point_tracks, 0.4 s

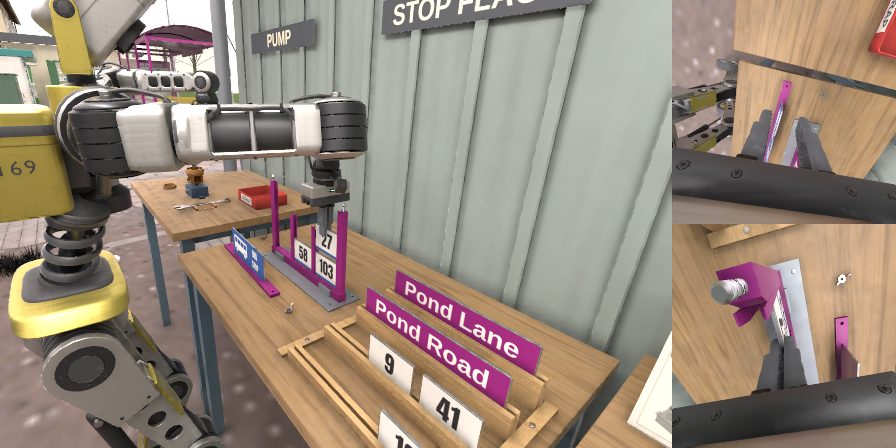R -27 15 877, -3 94 35, -80 19 -57, 3. L -377 -210 1082, -2 94 35, 80 -19 57, 30. Base. Camera 493, 3 -94 -35
0: (325.2, 181.6, 0.835)
1: (328.1, 228.0, 0.883)
2: (320.5, 229.8, 0.870)
10: (207.9, 113.8, 1.040)
11: (219.9, 154.0, 1.097)
12: (203.7, 155.3, 1.068)
base: (0.000, 0.000, 0.000)

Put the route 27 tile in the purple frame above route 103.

0: (325.1, 185.5, 0.839)
1: (327.6, 231.5, 0.886)
2: (321.0, 233.2, 0.875)
10: (207.9, 113.8, 1.040)
11: (219.8, 154.0, 1.097)
12: (203.7, 155.3, 1.068)
